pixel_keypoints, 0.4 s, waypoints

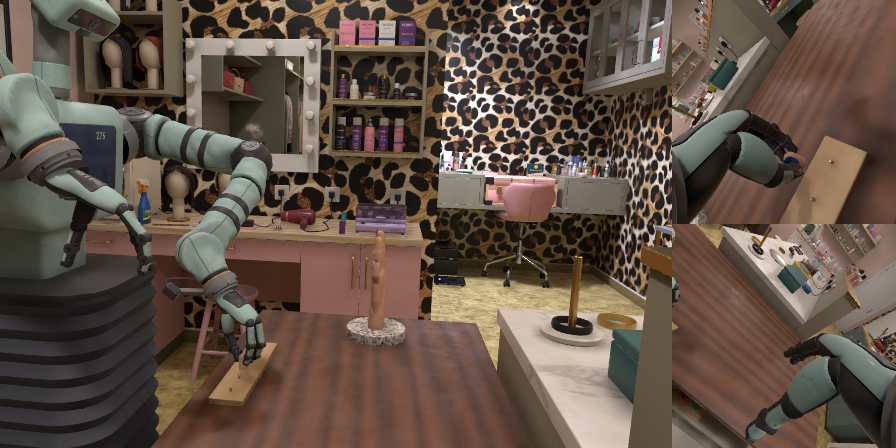R -276 45 643, -3 99 16, 99 5 -11, 81, tips 13 -10 103, 18 89 104, 3 90 105. L -160 231 930, 4 99 12, -88 -3 47, 10, tips 13 -26 105, 20 -49 105, 5 -49 106. Base. Camera 443, 3 -99 -15

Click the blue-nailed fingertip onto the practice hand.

R267405500 L442539553441633550449635556t502486495i499506497m499506497 B500500500
